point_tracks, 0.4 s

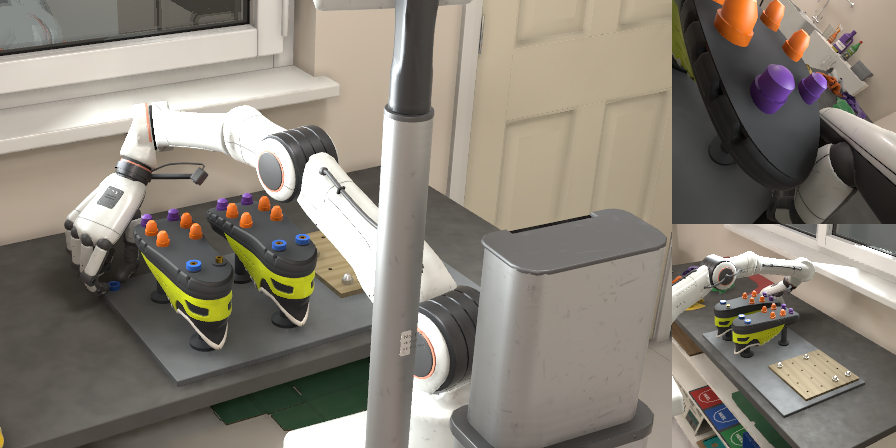R -392 112 1956, -11 89 44, -47 34 -81, 13, tips 24 42 155, 24 91 156, 9 62 105, -14 57 93, -30 55 85. Base. Camera 981, 4 -90 -44
0: (111.9, 226.0, 1.903)
1: (116.3, 283.5, 1.970)
2: (104.3, 290.8, 1.943)
3: (0.024, 0.042, 0.155)
4: (0.024, 0.091, 0.156)
5: (0.009, 0.062, 0.105)
6: (-0.014, 0.057, 0.093)
7: (-0.030, 0.055, 0.085)
base: (0.000, 0.000, 0.000)

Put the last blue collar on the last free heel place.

0: (114.5, 226.8, 1.905)
1: (115.9, 284.3, 1.970)
2: (105.1, 290.6, 1.946)
3: (0.024, 0.045, 0.154)
4: (0.025, 0.088, 0.156)
5: (0.009, 0.062, 0.103)
7: (-0.030, 0.055, 0.084)
